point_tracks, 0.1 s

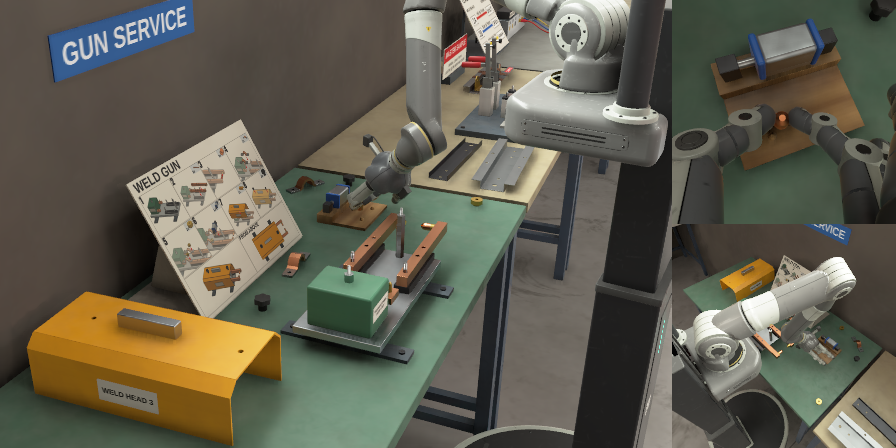R 62 -55 2002, -45 46 77, 72 -33 62, 10, tips 0 -20 176, 30 99 175, 0 14 178, -30 100 175. Base. Camera 851, 0 -91 -42
0: (386.2, 174.8, 1.910)
1: (356.8, 201.9, 1.993)
2: (365.6, 198.0, 2.012)
3: (0.000, -0.020, 0.176)
4: (0.030, 0.099, 0.175)
5: (0.000, 0.014, 0.178)
6: (-0.030, 0.100, 0.175)
base: (0.000, 0.000, 0.000)

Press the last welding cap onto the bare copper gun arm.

0: (385.9, 174.9, 1.911)
1: (358.0, 201.3, 1.997)
2: (363.9, 198.7, 2.009)
3: (0.000, -0.010, 0.172)
4: (0.030, 0.098, 0.175)
5: (0.000, 0.000, 0.172)
6: (-0.030, 0.099, 0.175)
base: (0.000, 0.000, 0.001)
